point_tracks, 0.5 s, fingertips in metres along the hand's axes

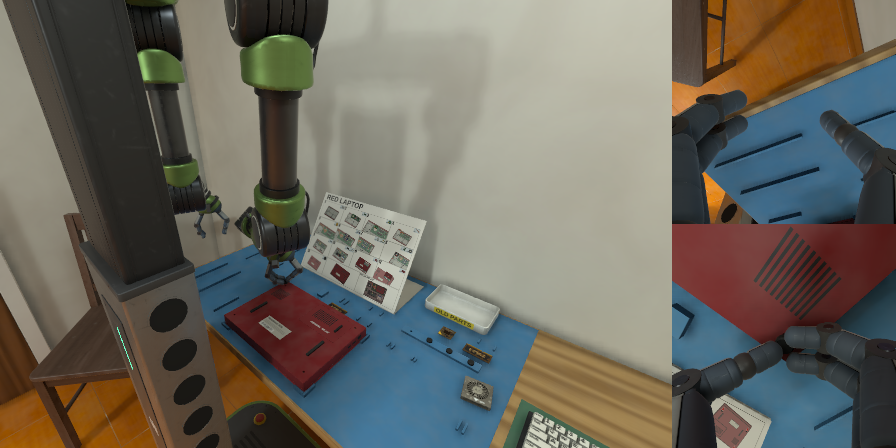R -167 192 1039, 8 91 41, -100 9 -2, 2, tips 0 -10 130, 12 9 131, -12 9 131. L -489 32 1256, 0 91 42, 95 -12 28, 61, tips 0 39 146, 12 -38 147, -12 -38 147. Base. Camera 652, 0 -91 -41
0: (278.9, 249.2, 0.990)
1: (287.7, 280.6, 1.040)
2: (281.2, 281.2, 1.039)
3 thumb: (0.000, -0.010, 0.130)
4 index: (0.012, 0.009, 0.131)
5 middle: (-0.012, 0.009, 0.131)
10: (207.7, 202.9, 1.207)
11: (223.3, 229.7, 1.268)
12: (201.9, 232.4, 1.245)
13 thumb: (0.000, 0.039, 0.146)
14 index: (0.012, -0.038, 0.147)
15 middle: (-0.012, -0.038, 0.147)
base: (0.000, 0.000, 0.000)

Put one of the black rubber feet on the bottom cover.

0: (279.0, 251.7, 0.994)
1: (287.5, 282.8, 1.043)
2: (281.5, 283.4, 1.043)
3 thumb: (0.000, -0.007, 0.128)
4 index: (0.012, 0.007, 0.130)
5 middle: (-0.012, 0.006, 0.129)
10: (207.8, 202.9, 1.206)
11: (223.3, 229.7, 1.268)
12: (202.0, 232.3, 1.245)
14 index: (0.012, -0.039, 0.147)
15 middle: (-0.012, -0.039, 0.147)
